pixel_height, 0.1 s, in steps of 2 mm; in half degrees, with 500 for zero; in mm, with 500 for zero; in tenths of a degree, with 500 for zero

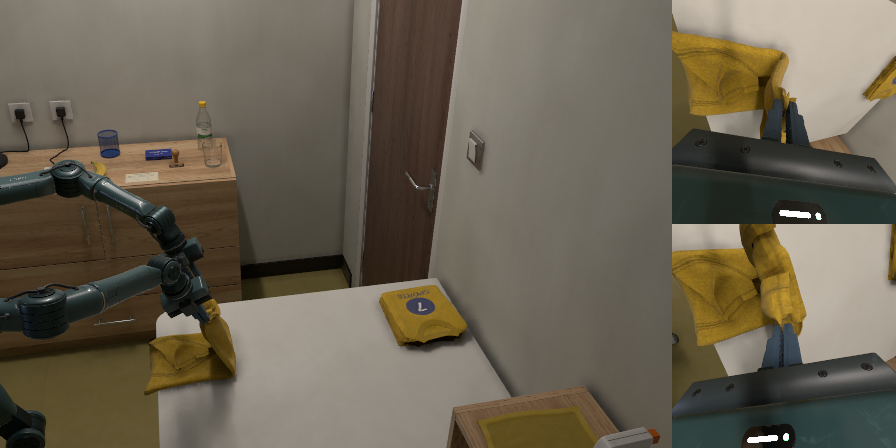R -298 1096 1355, 33 89 30, 89 -40 22, 2. L -336 1103 1503, 43 90 -9, 89 -40 22, 7. Base. Camera 2077, 2 51 86, 100 -3 0

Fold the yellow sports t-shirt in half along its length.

R194321486501501495499 L190287483501500495501 B500500500
